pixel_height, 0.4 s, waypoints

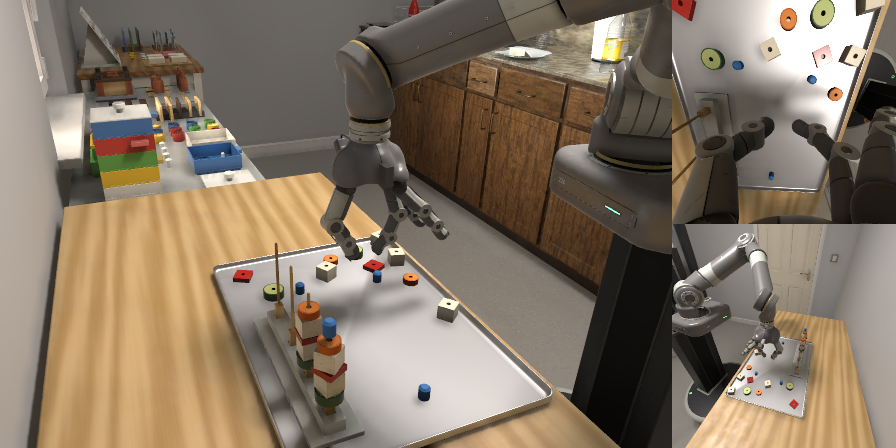R 51 404 761, 0 100 -1, 92 0 40, 23, tips 0 -25 175, 30 119 162, 0 21 178, -30 122 159. Base. Camera 519, 0 44 90, 100 -1 0

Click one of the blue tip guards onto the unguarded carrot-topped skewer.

R377246075500499500501t500500501i500502498m500502501r500502498
